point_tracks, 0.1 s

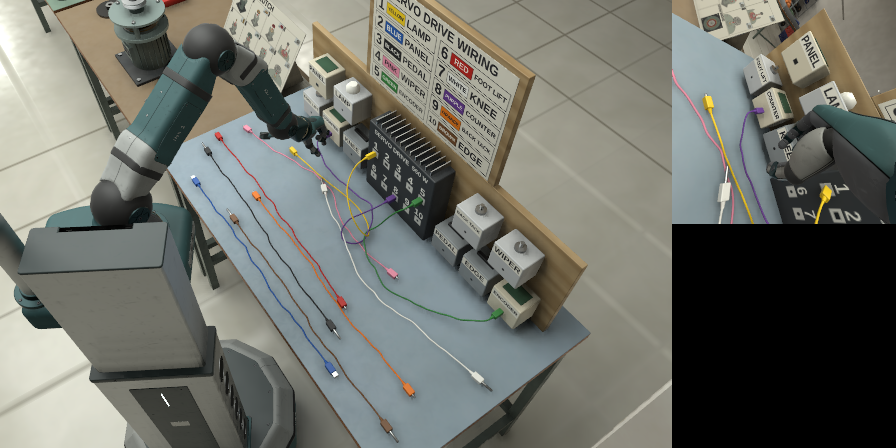R -44 -217 1671, 27 58 77, 40 -79 46, 14, tips 15 26 124, 16 67 125, 6 44 74. Base. Camera 2158, 0 -59 -80
0: (306.3, 115.3, 1.579)
1: (316.9, 150.5, 1.663)
2: (321.9, 141.6, 1.679)
3: (0.015, 0.026, 0.124)
4: (0.016, 0.067, 0.125)
5: (0.006, 0.044, 0.074)
base: (0.000, 0.000, 0.000)

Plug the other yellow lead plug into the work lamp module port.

0: (307.1, 118.9, 1.594)
1: (309.3, 149.2, 1.694)
2: (316.8, 141.2, 1.705)
4: (0.016, 0.068, 0.125)
base: (0.000, 0.000, -0.001)
